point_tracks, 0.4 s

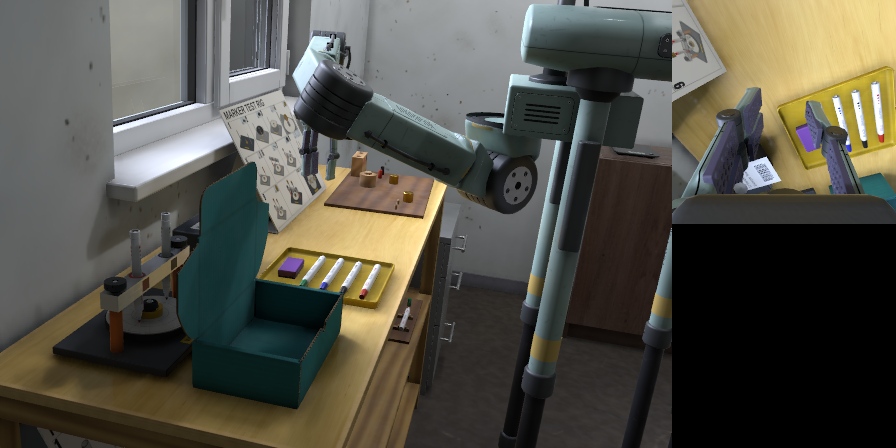R -33 -116 1426, -7 95 31, 80 24 -55, 42. Base. Camera 521, 7 -95 -32
0: (322.6, 110.7, 1.388)
1: (307.6, 165.1, 1.443)
2: (330.9, 170.8, 1.409)
base: (0.000, 0.000, 0.000)

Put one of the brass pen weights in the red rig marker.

0: (348.7, 114.2, 1.478)
1: (333.7, 165.2, 1.533)
2: (356.2, 170.6, 1.499)
